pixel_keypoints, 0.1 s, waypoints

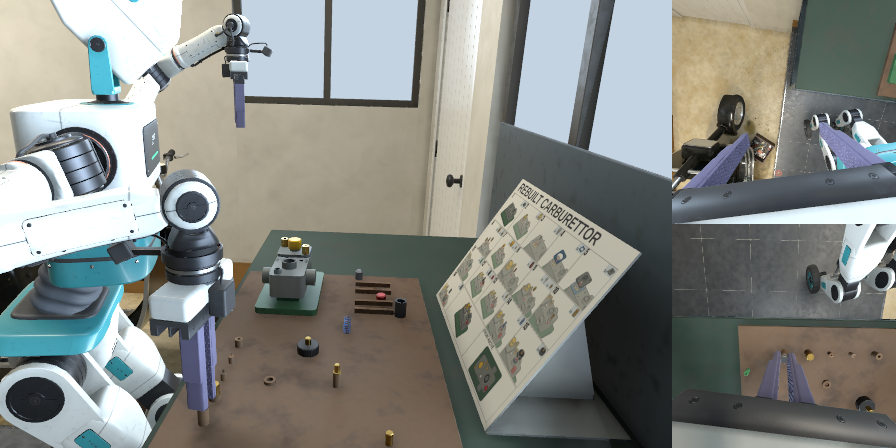R -173 219 626, -3 96 29, 18 -28 94, 12. L -282 -302 1424, -2 96 29, 22 29 -93, 128. Base. Camera 455, 2 -96 -29

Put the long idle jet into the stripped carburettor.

R359606490360743494369725488 L402282500 B500500500
